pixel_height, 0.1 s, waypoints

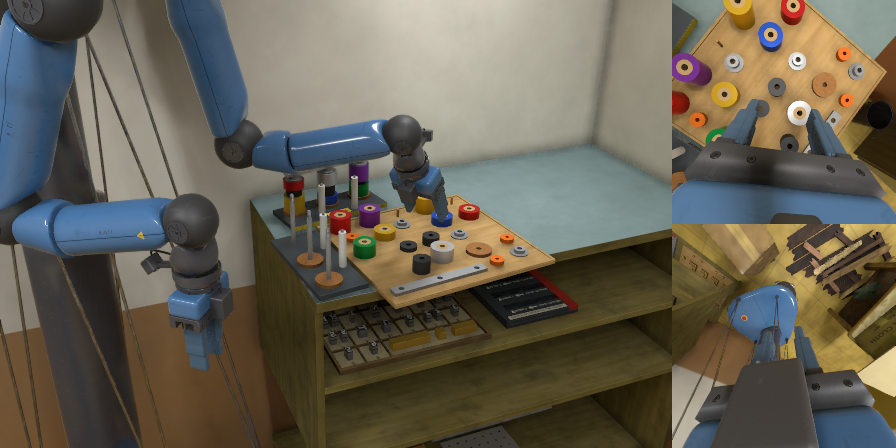R -203 684 915, 0 100 0, -35 0 -94, 30. L 181 690 1413, 28 88 38, 80 0 -60, 67. Base. Camera 808, -1 46 89, 100 1 0

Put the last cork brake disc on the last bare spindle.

R206353124 L456218092500492500500 B500500500
